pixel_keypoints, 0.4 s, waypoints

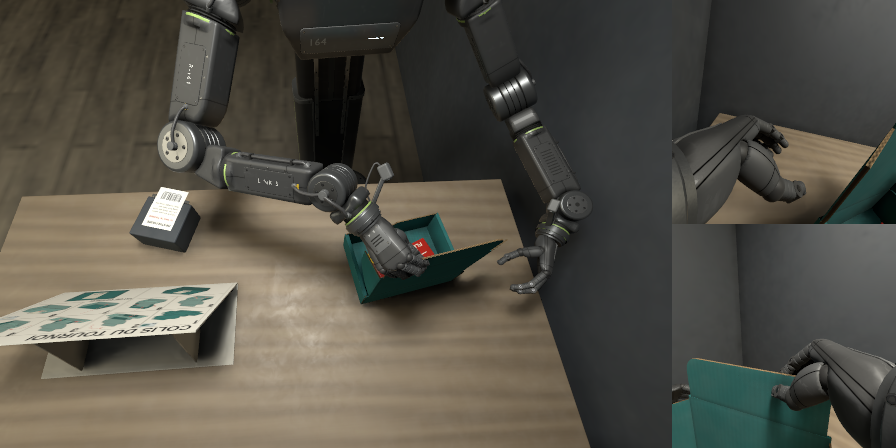R 149 65 568, 72 38 59, 20 69 -69, 0, tips 14 34 104, 17 44 105, 7 43 104, -10 40 102, -23 42 92. L 384 111 721, -88 39 27, -23 -85 47, 47, tips 13 -10 104, 18 -69 105, 3 -69 105, -11 -70 102, -23 -71 92. Base. Camera 829, 4 -43 -90

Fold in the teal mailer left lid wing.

R540516498581547499586560499t501526487i499485493m497490494r501494497l500500500 L699516520637522521650567517t500502500i500499500m500498500r500499500l500498500 B500500500
